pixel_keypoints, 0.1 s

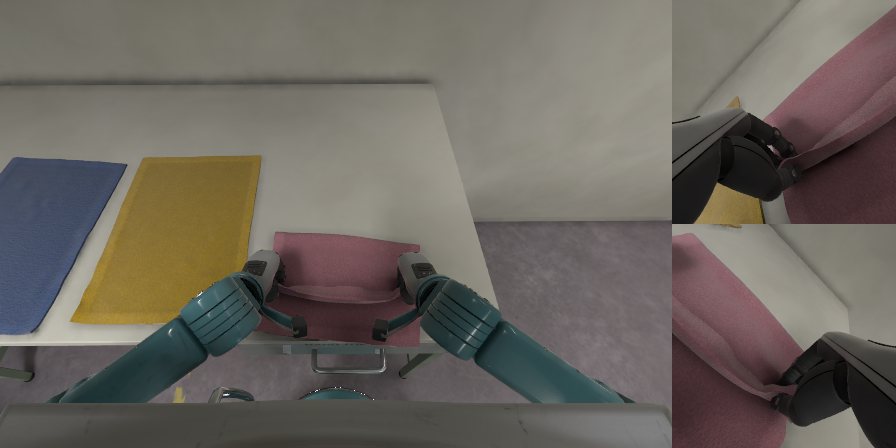R 125 125 576, 0 54 84, 0 -84 54, 0, tips 12 42 123, 18 55 125, 4 57 124. L -115 121 579, 0 54 84, 0 84 -54, 0, tips 20 -42 123, 26 -57 125, 5 -52 123. Base. Head 0 57. Camera 1375, 0 -54 -84

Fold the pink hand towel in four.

R582556481569606485566586489t507526487i502481491m501491496 L422551482436599488437584488t499474487i494519491m500505497 B500500500
